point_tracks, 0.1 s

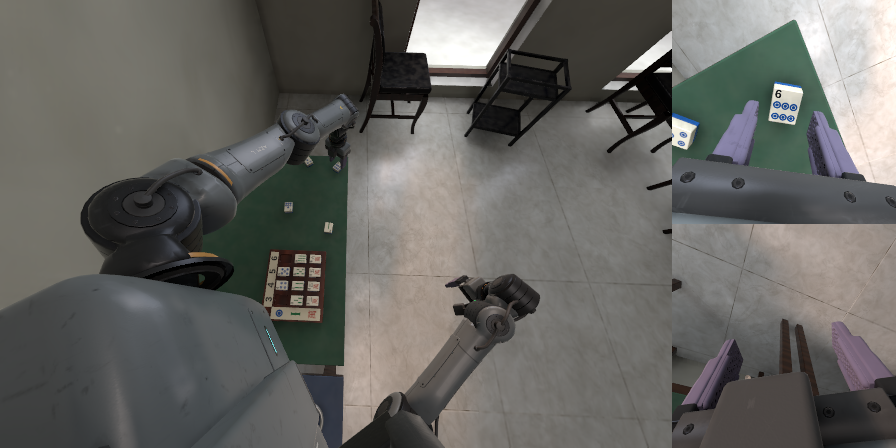R 383 228 679, 0 36 93, 51 80 -31, 94. L 8 -275 988, 0 36 93, 78 58 -23, 51. Base. Head 59 69. Camera 877, 0 -36 -93
0: (486.1, 295.9, 0.568)
1: (448.6, 281.7, 0.697)
2: (474.4, 315.8, 0.662)
10: (336.9, 141.5, 0.876)
11: (343.1, 164.8, 0.980)
12: (330.5, 156.5, 0.996)
base: (0.000, 0.000, 0.000)
head: (1.035, 1.200)

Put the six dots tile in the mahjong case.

0: (485.9, 295.9, 0.569)
1: (448.6, 281.7, 0.699)
2: (474.3, 315.7, 0.663)
10: (336.7, 141.6, 0.878)
11: (342.9, 164.8, 0.982)
12: (330.4, 156.5, 0.998)
